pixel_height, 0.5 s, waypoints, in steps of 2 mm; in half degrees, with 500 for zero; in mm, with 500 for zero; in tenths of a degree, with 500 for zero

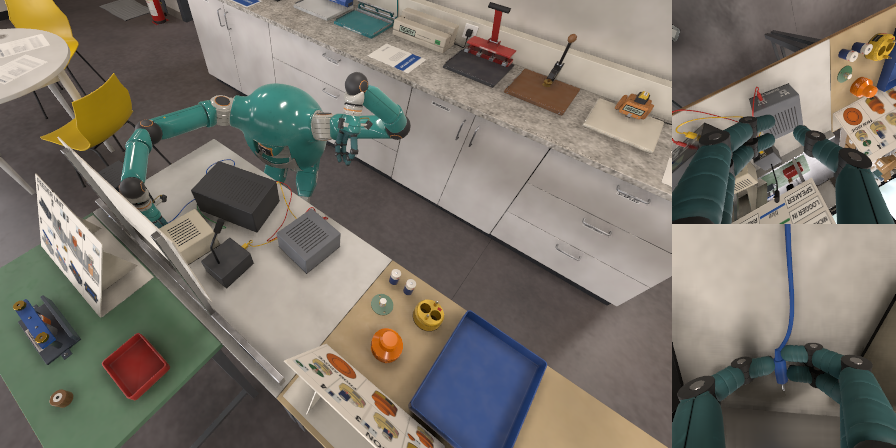R -651 1072 746, 0 100 -1, 87 0 -50, 8, tips 0 -17 129, 12 5 131, -12 10 131. L 54 775 840, -11 88 -46, 45 -37 -81, 19, tips 0 19 145, 12 -18 146, -12 -17 146. Base. Camera 1931, 2 81 59, 100 -3 0

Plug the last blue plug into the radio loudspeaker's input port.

R159229428500500500492t500509496i500495497m500494497 L344158578500500500499t500500500i500501500m500500500 B500500500
